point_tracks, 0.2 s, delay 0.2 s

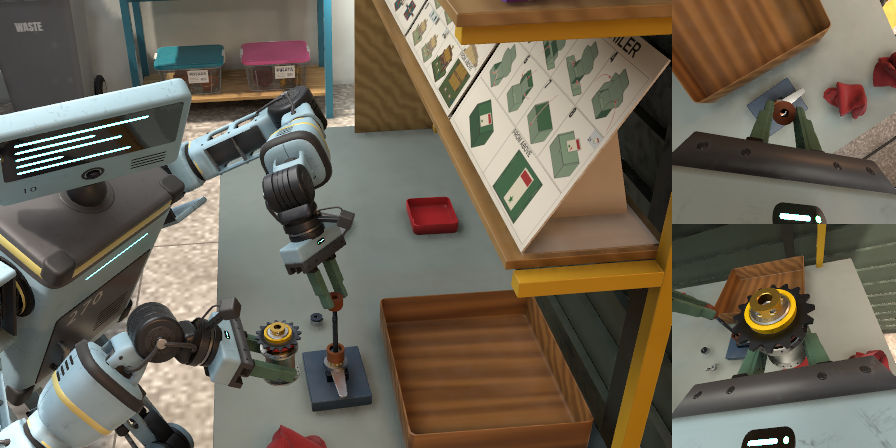R -81 211 1239, 84 29 46, 27 52 -81, 44. L -4 127 1422, 36 90 24, -61 43 -67, 28. Base. Camera 1062, -1 -85 -53
0: (210.7, 344.5, 1.183)
1: (277.6, 348.0, 1.265)
2: (287.0, 375.5, 1.213)
10: (307.2, 234.2, 1.393)
11: (324.2, 302.3, 1.406)
12: (340.9, 288.9, 1.439)
base: (0.000, 0.000, 0.000)

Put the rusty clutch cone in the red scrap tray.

0: (210.0, 343.5, 1.183)
1: (277.7, 348.6, 1.261)
2: (285.8, 372.5, 1.216)
10: (322.1, 205.3, 1.438)
11: (342.2, 269.5, 1.456)
12: (353.7, 258.5, 1.485)
